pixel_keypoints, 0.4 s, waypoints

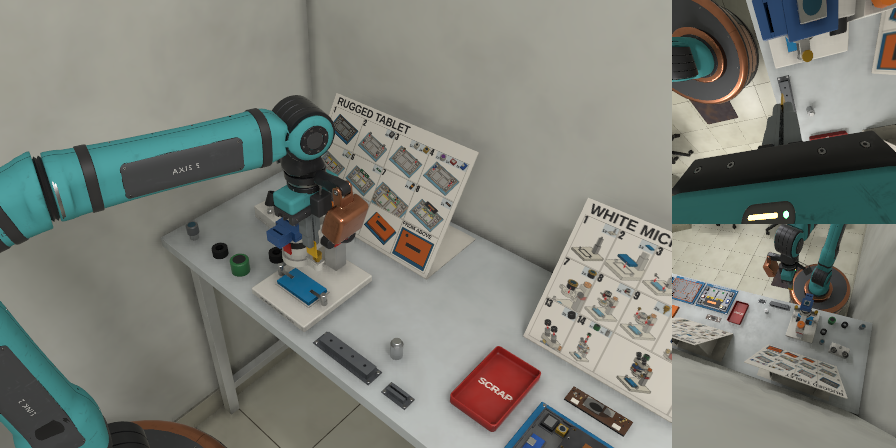R -45 26 1067, 4 78 62, 70 -46 54, 2. Base. Camera 934, -3 -78 -62

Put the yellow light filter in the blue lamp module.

R439399537440486534451476536 B500500500
